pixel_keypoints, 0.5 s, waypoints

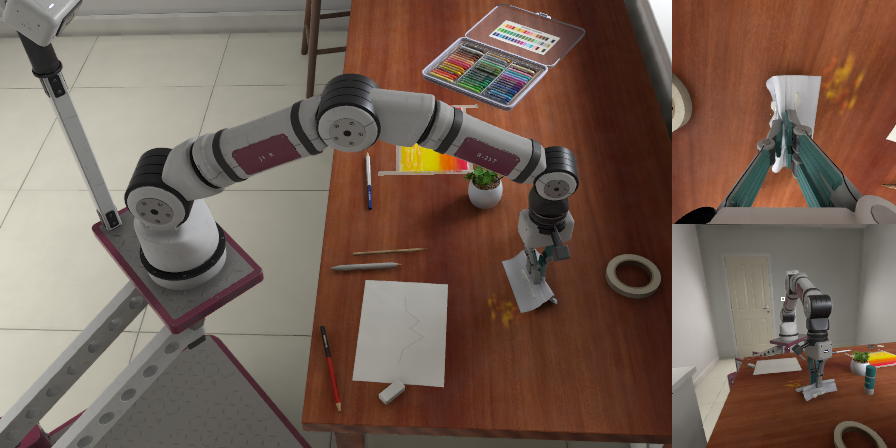R 377 85 1423, 8 68 73, -98 17 -6, 3. Camera 1162, -7 -68 -73

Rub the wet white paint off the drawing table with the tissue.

R711511494710575494695578494
